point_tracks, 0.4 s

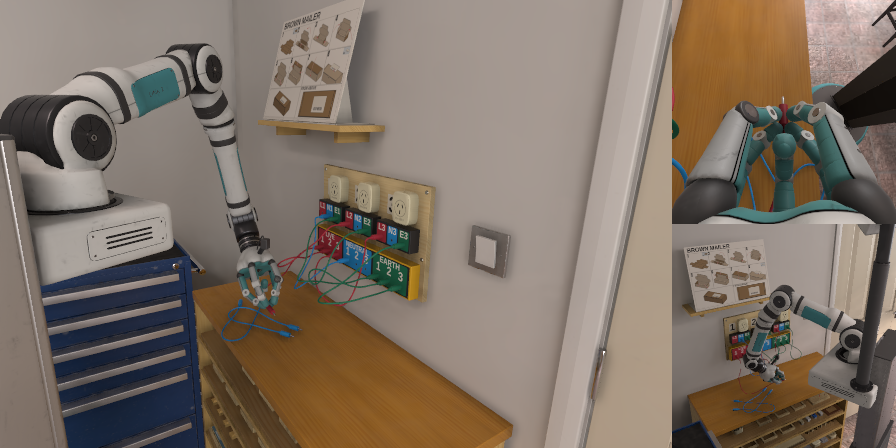R -173 198 1059, 34 86 -39, -83 47 31, 16, tips 0 -18 147, 17 -5 147, 4 9 145, 12 -17 93, -10 -1 144. Camera 593, 2 -97 -26
0: (253.8, 259.1, 1.106)
1: (271.9, 298.5, 1.053)
2: (260.7, 304.4, 1.064)
3: (0.000, -0.018, 0.147)
4: (0.017, -0.005, 0.147)
5: (0.004, 0.009, 0.145)
6: (0.012, -0.017, 0.093)
7: (-0.010, -0.001, 0.144)

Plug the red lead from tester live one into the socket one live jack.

0: (238.1, 233.8, 1.104)
1: (266.6, 269.8, 1.093)
2: (255.7, 276.5, 1.092)
5: (-0.003, 0.003, 0.140)
6: (0.013, -0.017, 0.093)
7: (-0.003, 0.004, 0.139)
